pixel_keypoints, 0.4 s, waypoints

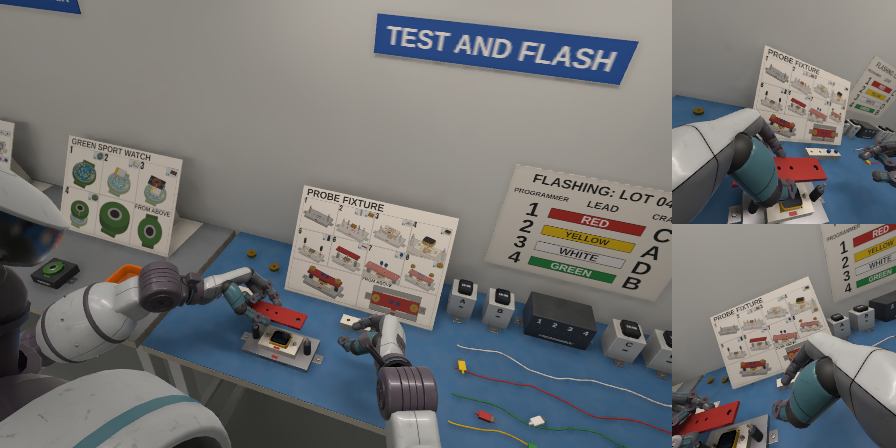R 36 240 905, -64 17 75, 63 -44 64, 15, tips 22 33 153, 23 83 155, 9 54 93. L -159 205 986, 72 67 18, -32 55 -77, 22, tips 21 -29 153, 22 -87 155, 9 -56 79. Camera 858, 4 -80 -59

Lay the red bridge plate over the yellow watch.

R556665500510670497521654502t500499500i500501500m500500500 L402598486439653492444641481t502483496i502517496m500500500
